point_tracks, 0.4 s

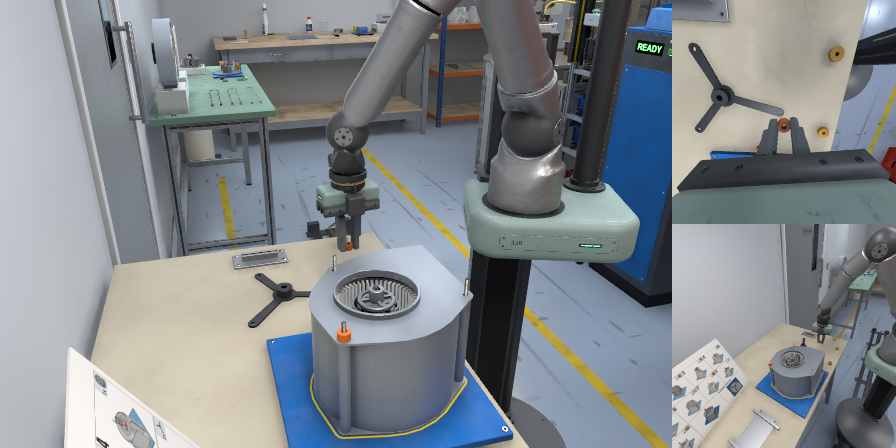R 24 38 1062, 2 91 42, 93 -17 33, 17. Base. Camera 586, -2 -91 -42
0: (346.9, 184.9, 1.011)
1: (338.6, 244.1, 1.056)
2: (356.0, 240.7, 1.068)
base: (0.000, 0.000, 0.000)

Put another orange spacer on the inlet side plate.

0: (340.4, 170.0, 0.896)
1: (336.0, 236.4, 0.944)
2: (346.6, 234.3, 0.950)
